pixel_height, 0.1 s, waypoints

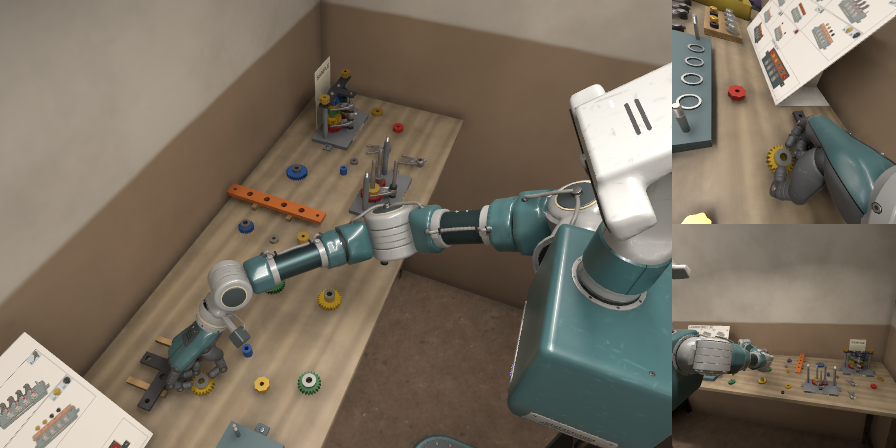R -260 911 413, 8 98 -19, -89 -1 -46, 18, tips 17 24 107, 17 70 108, 6 44 74, -10 40 66, -22 39 60. Base. Camera 924, 0 74 67, 100 0 0

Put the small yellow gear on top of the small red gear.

R201383007500501500499t500500500i499500500m500500500r500500500l500500500 B499499500
